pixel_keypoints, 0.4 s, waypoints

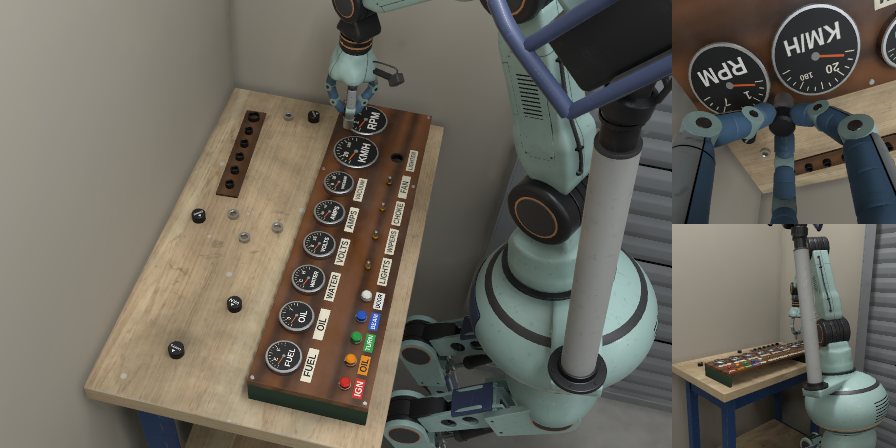R 26 -222 1455, -6 65 76, -88 32 -35, 15, tips 0 -16 145, 12 7 146, -14 8 146. Camera 1084, 5 -65 -75

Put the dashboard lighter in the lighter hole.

R571283476573354478554363476t500528482i466480469m534480470
